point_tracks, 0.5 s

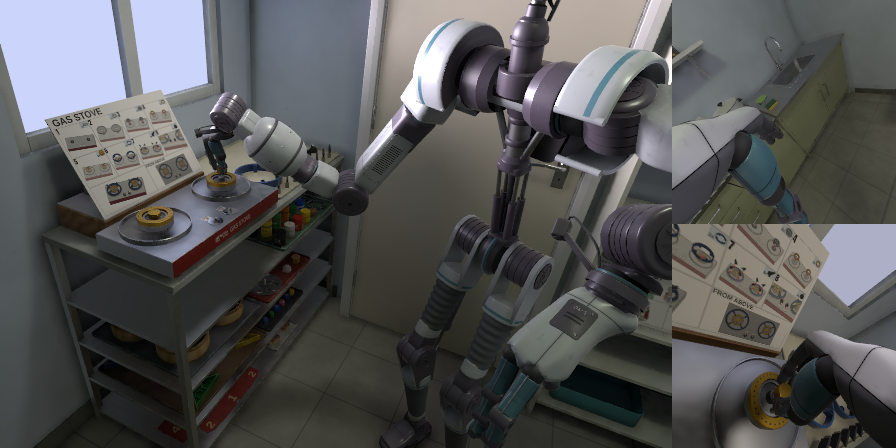R -383 -188 1478, 2 80 59, -56 -48 67, 23, tips 21 34 153, 30 76 154, 5 80 154. L 233 227 567, -7 86 50, 81 -24 53, 119, tips 22 14 152, 30 -130 154, 6 -130 154. Base. Camera 755, 7 -86 -50
0: (211.7, 131.8, 1.406)
1: (221.0, 168.3, 1.463)
2: (215.9, 163.0, 1.492)
3: (0.021, 0.034, 0.153)
4: (0.030, 0.076, 0.154)
5: (0.005, 0.080, 0.154)
10: (549.2, 332.4, 0.507)
11: (550.3, 379.4, 0.604)
12: (484.4, 429.4, 0.531)
13: (0.022, 0.014, 0.152)
14: (0.030, -0.130, 0.154)
15: (0.006, -0.130, 0.154)
base: (0.000, 0.000, 0.000)

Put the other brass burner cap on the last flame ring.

0: (210.8, 138.5, 1.417)
1: (219.2, 173.5, 1.478)
2: (215.8, 170.0, 1.498)
3: (0.022, 0.052, 0.148)
4: (0.030, 0.067, 0.151)
5: (0.006, 0.072, 0.151)
10: (549.3, 332.4, 0.507)
11: (550.4, 379.5, 0.604)
12: (484.5, 429.5, 0.531)
